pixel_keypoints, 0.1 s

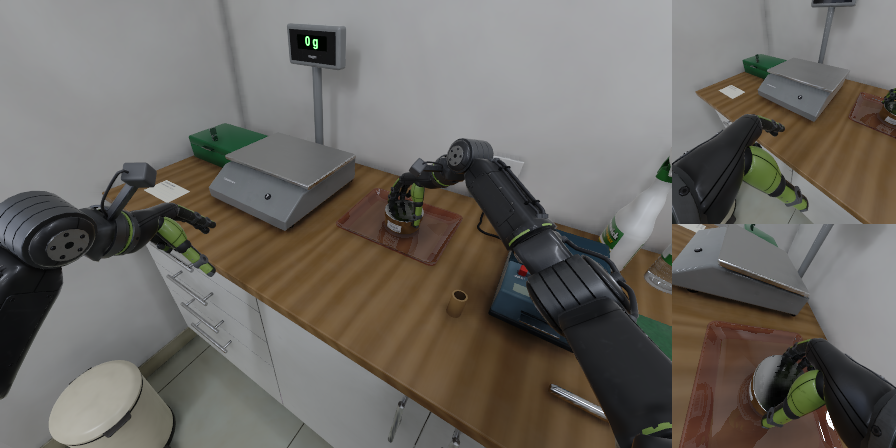R 172 -34 758, -15 80 59, -40 -59 70, 90, tips 15 -5 125, 21 99 125, 4 99 125, -13 94 121, -27 93 108. L -222 38 517, 54 52 66, 35 58 -74, 96, tips 15 12 123, 24 -105 124, 6 -106 125, -9 -40 66, -21 -39 60. Camera 487, 0 -79 -61

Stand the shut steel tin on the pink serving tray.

R581417503577497510557465496t500539501i499476502m501488500r501496500l500502500 L304473499t500500500i500499500m500500500r500500500l500500500
